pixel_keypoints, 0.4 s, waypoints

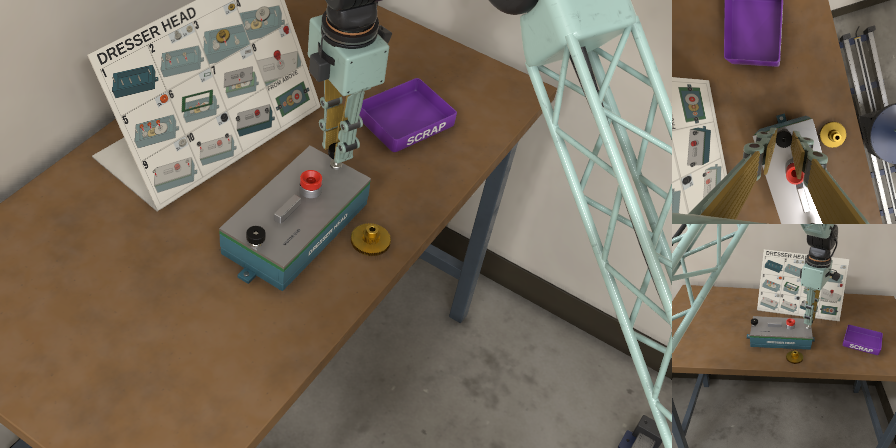R 4 -143 1643, -7 67 74, 51 66 -55, 28. Camera 1249, 7 -67 -74

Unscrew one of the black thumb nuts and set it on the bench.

R527287502516356500527375504
